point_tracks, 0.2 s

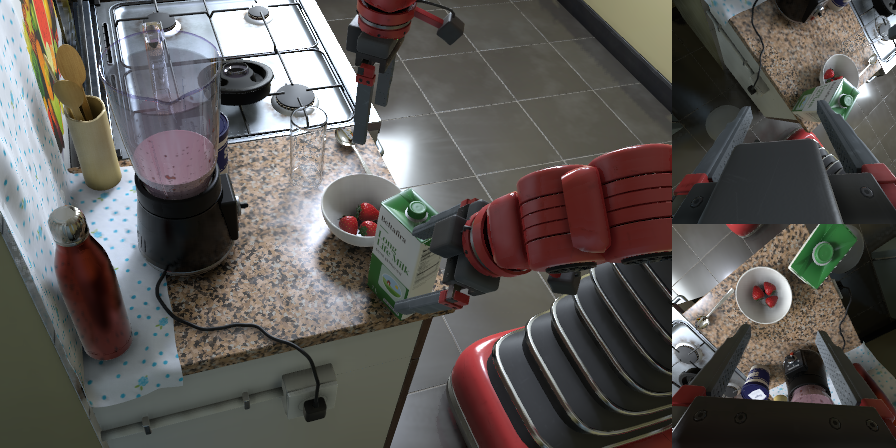R 48 -148 881, -7 67 74, -36 68 -64, 80. L 89 50 725, -40 23 89, 26 -90 35, 80. Camera 846, 7 -67 -74
0: (381.1, 36.8, 0.792)
1: (381.9, 94.2, 0.913)
2: (357.8, 135.8, 0.849)
10: (477.8, 246.5, 0.619)
11: (423.6, 227.4, 0.743)
12: (404.1, 309.6, 0.708)

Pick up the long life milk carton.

0: (388.1, 45.6, 0.778)
1: (393.9, 104.3, 0.898)
2: (358.1, 143.2, 0.838)
10: (480.8, 275.7, 0.641)
11: (427.0, 240.3, 0.762)
12: (395.2, 317.1, 0.731)
